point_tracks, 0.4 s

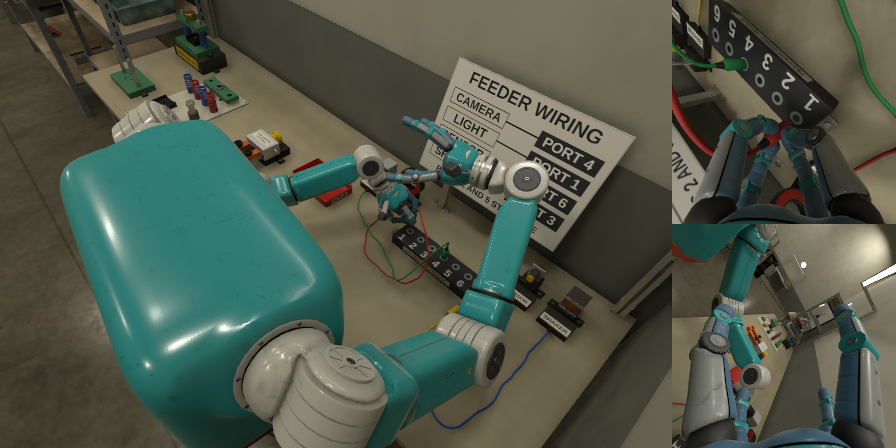R 140 -141 775, -84 -36 40, 50 -78 37, 126, tips 0 -73 123, 72 0 123, 0 72 123, -72 0 123. L 197 -13 1111, 56 65 52, -74 67 -4, 7, tips 0 5 122, 17 0 122, 0 -16 122, -5 0 123. Base. Camera 902, 1 -66 -75
0: (470.2, 167.5, 0.727)
1: (391.0, 176.8, 0.748)
2: (424.7, 122.1, 0.802)
3: (0.000, -0.073, 0.123)
4: (0.072, 0.000, 0.123)
5: (0.000, 0.072, 0.123)
6: (-0.072, 0.000, 0.123)
10: (385.7, 187.6, 1.049)
11: (403.7, 221.6, 1.111)
12: (411.1, 214.9, 1.112)
13: (0.000, 0.005, 0.122)
14: (0.017, 0.000, 0.122)
15: (0.000, -0.016, 0.122)
16: (-0.005, 0.000, 0.123)
base: (0.000, 0.000, 0.000)

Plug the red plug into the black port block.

0: (470.2, 167.5, 0.727)
1: (391.0, 176.9, 0.748)
2: (424.7, 122.1, 0.802)
10: (384.7, 190.3, 1.053)
11: (404.1, 222.6, 1.115)
12: (409.5, 217.7, 1.116)
13: (0.000, -0.011, 0.111)
14: (-0.006, 0.001, 0.108)
15: (0.002, 0.006, 0.109)
16: (0.020, 0.000, 0.103)
